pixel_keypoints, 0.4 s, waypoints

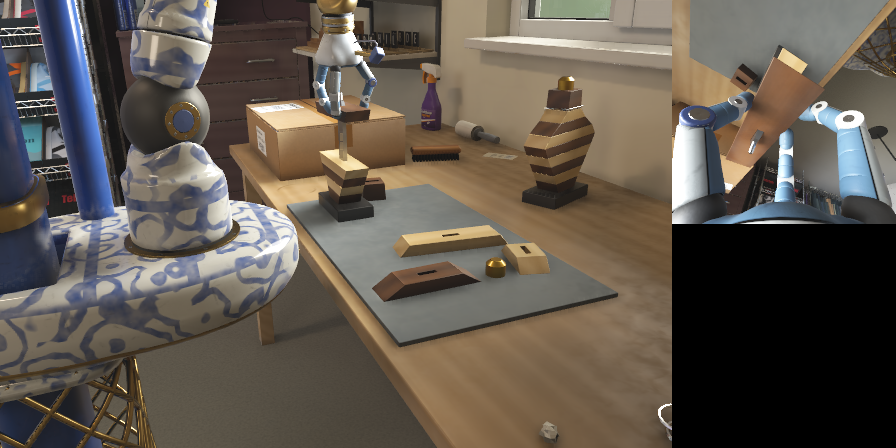R 11 -226 1134, 4 87 48, -94 20 -27, 46, tips 0 -45 147, 18 15 144, -19 15 143. Base. Camera 431, -4 -93 -36

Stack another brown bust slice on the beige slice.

R503276517517363514494369517t500524494i496485495m499487498 B500500500
